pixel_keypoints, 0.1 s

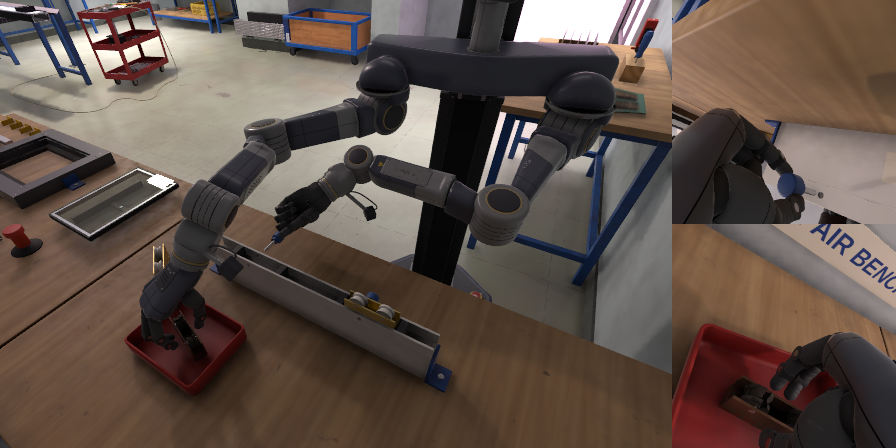R -265 187 617, 2 76 65, -76 43 -48, 34, tips 15 22 125, 25 71 126, 7 70 125, -10 41 58, -22 40 53. L -116 24 739, -55 53 -65, 59 -31 -75, 7, tips 15 -32 124, 16 -63 125, 7 -45 63, -10 -43 56, -22 -42 51. Base. Camera 575, -2 -76 -65

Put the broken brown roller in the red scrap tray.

R325592500364644502332672498t500498500i499503499m500503500r500500505l501500504 L477473500446514503442517497t502484495i503517494m500500501r500500500l500500500 B500500500
